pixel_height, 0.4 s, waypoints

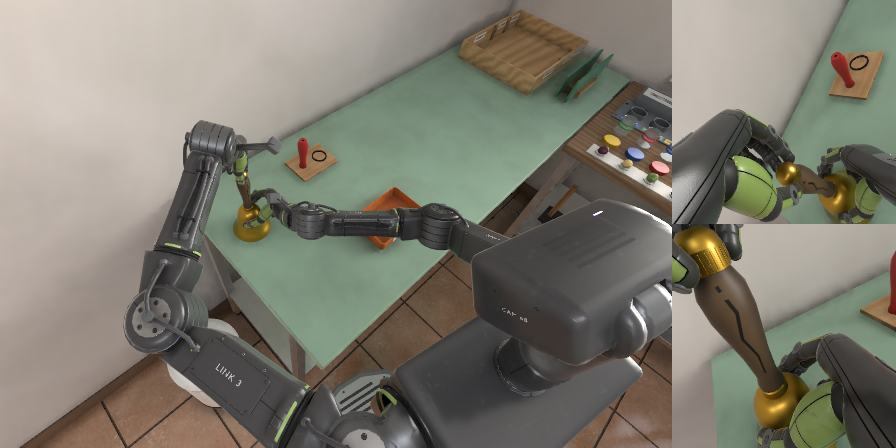R -176 794 583, -79 61 -2, -3 0 100, 55, tips 15 9 124, 24 77 125, 7 82 125, -10 43 56, -22 41 51. L -173 642 580, 0 100 1, 10 1 -100, 19, tips 15 -30 124, 21 -65 125, 4 -63 126, -12 -58 122, -28 -60 109. Base. Camera 855, 6 82 57, 100 -7 0

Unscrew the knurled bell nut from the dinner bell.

R248212060500500500485t502521498i499490498m499490498r500500499l501499501 L242172213500403499484t502483494i499508497m500507497r500501500l500500500 B500500500
